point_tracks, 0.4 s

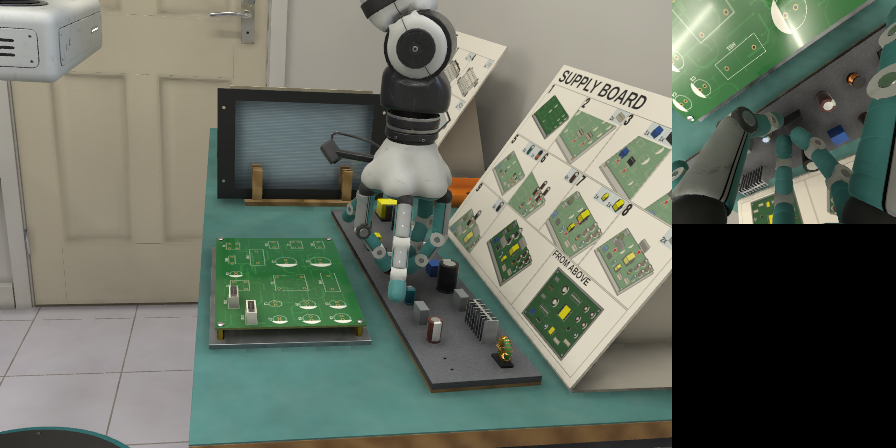R 75 42 798, -6 93 36, 98 -2 21, 14, tips 0 -15 147, 113 -36 129, 9 12 146, -9 12 147, -112 -37 129. Base. Camera 376, 7 -93 -36
0: (407.3, 162.4, 0.755)
1: (383.5, 258.5, 0.795)
2: (410.2, 257.8, 0.802)
3: (0.000, -0.015, 0.147)
4: (0.113, -0.036, 0.129)
5: (0.009, 0.012, 0.146)
6: (-0.009, 0.012, 0.147)
7: (-0.112, -0.037, 0.129)
base: (0.000, 0.000, 0.000)

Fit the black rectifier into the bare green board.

0: (410.8, 177.2, 0.771)
1: (387.1, 270.6, 0.811)
2: (413.6, 269.8, 0.818)
4: (0.113, -0.037, 0.129)
6: (-0.008, 0.012, 0.147)
7: (-0.112, -0.037, 0.130)
